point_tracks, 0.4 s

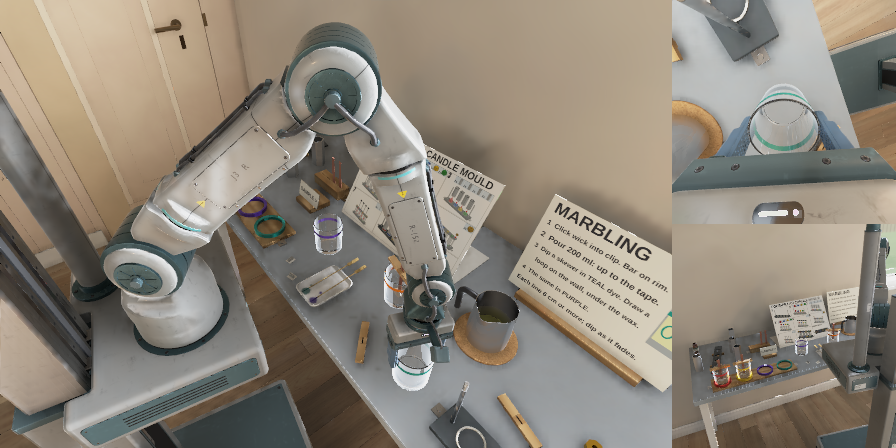R 154 260 767, 2 76 65, -97 16 -16, 79. Base. Camera 784, -2 -76 -65
0: (420.4, 317.6, 0.690)
1: (436.2, 349.2, 0.775)
2: (389.1, 359.9, 0.759)
base: (0.000, 0.000, 0.000)

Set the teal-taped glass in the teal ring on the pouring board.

0: (396.6, 276.4, 0.699)
1: (413.6, 312.3, 0.784)
2: (369.4, 321.6, 0.769)
